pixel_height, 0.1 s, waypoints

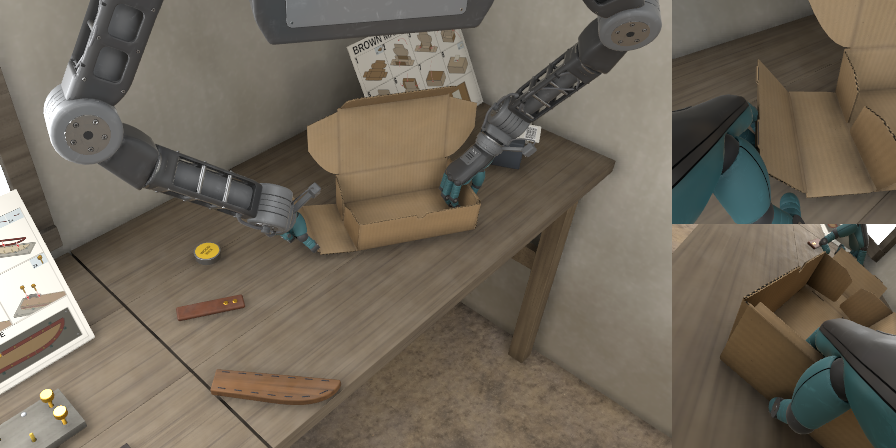R 298 951 1199, 0 100 -1, -90 0 -43, 4, tips 17 40 122, 20 60 124, 4 58 124, -12 56 120. L -46 924 1038, 50 86 8, 44 -17 -88, 29, tips 16 -16 107, 16 -77 107, 6 -44 74, -10 -40 66. Base. Camera 966, 1 65 76, 100 -1 0

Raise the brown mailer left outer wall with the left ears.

R459205010500502499496t500516493i500491497m500497499r500500500 L310248018511523485501t500500500i500501501m500500500r500500500 B500501500
